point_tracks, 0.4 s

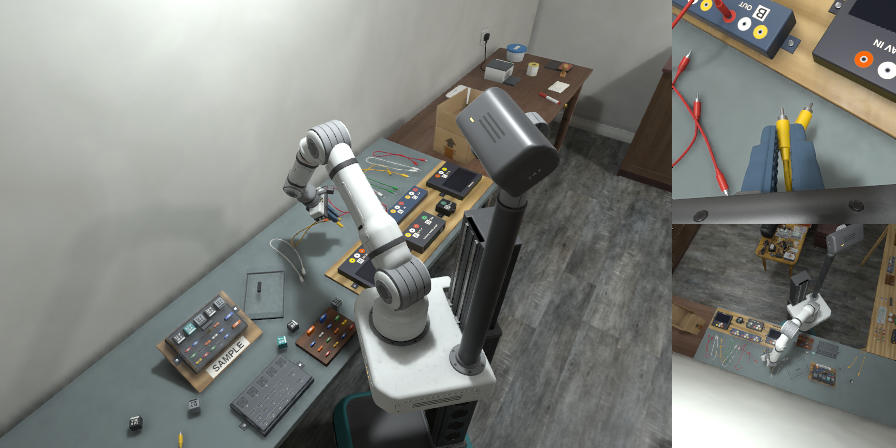R -4 -24 1710, 58 47 66, 0 81 -58, 9. Base. Camera 1279, -4 -73 -68
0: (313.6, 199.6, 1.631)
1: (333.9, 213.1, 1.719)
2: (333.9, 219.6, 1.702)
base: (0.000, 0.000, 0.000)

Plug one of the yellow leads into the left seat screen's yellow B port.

0: (321.7, 191.9, 1.566)
1: (335.3, 205.6, 1.670)
2: (335.6, 210.5, 1.661)
